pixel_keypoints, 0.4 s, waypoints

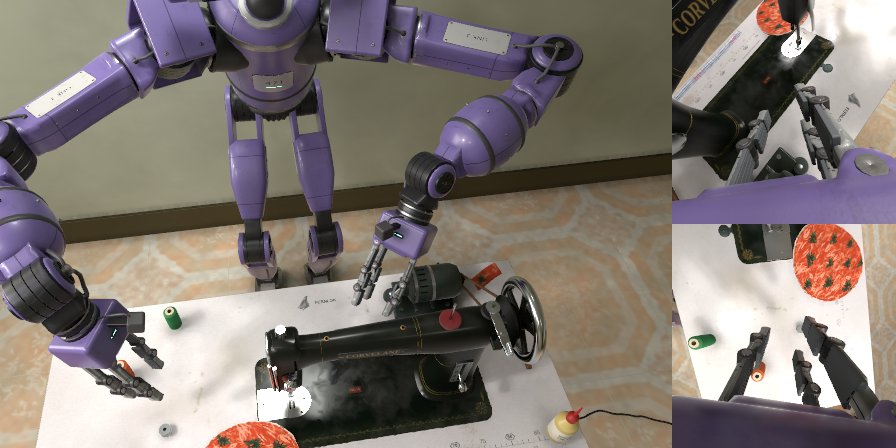R -314 249 893, 33 65 68, -22 76 -62, 42. L 77 138 1007, -35 90 25, -84 -43 35, 42. Camera 1742, 0 -62 -78

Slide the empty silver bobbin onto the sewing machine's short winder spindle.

R295747513325760524307813527 L565523500526597500555621500
